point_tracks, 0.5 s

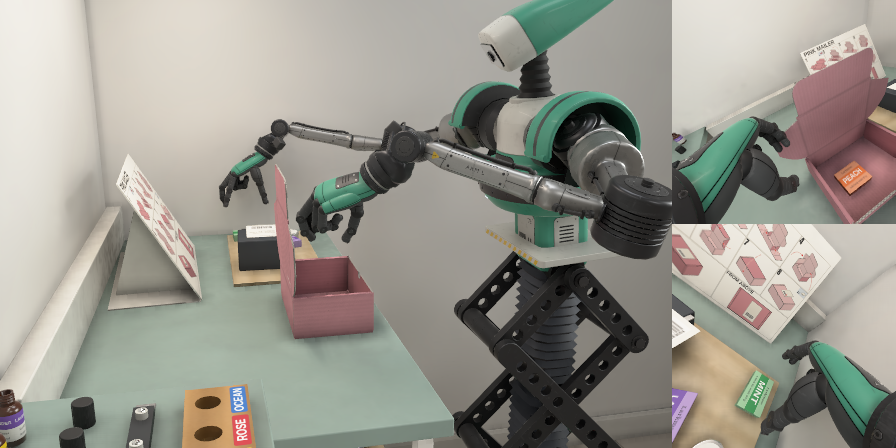R -251 -64 1840, 0 97 26, -97 6 -22, 95, tips 15 -8 124, 24 102 125, 6 102 125, -10 40 65, -21 39 59. L -11 16 1139, -14 80 58, 99 13 6, 44, tips 14 -18 124, 24 -76 125, 6 -76 125, -10 -40 67, -21 -39 60. Base. Camera 1377, -1 -97 -25
0: (242.9, 156.9, 1.809)
1: (265.2, 198.7, 1.853)
2: (223.7, 201.0, 1.827)
3: (0.015, -0.008, 0.124)
4: (0.024, 0.102, 0.125)
5: (0.006, 0.102, 0.125)
6: (-0.010, 0.040, 0.065)
7: (-0.021, 0.039, 0.059)
10: (338.2, 172.8, 1.070)
11: (346.7, 234.4, 1.141)
12: (310.0, 229.7, 1.137)
13: (0.014, -0.018, 0.124)
14: (0.024, -0.076, 0.125)
15: (0.006, -0.076, 0.125)
16: (-0.010, -0.040, 0.067)
17: (-0.021, -0.039, 0.060)
base: (0.000, 0.000, 0.000)

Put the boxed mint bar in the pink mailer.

0: (243.2, 186.3, 1.832)
1: (265.1, 227.0, 1.875)
2: (224.1, 229.5, 1.850)
10: (337.9, 172.9, 1.070)
11: (346.5, 234.5, 1.141)
12: (309.7, 229.8, 1.137)
13: (0.015, -0.017, 0.124)
16: (-0.010, -0.040, 0.066)
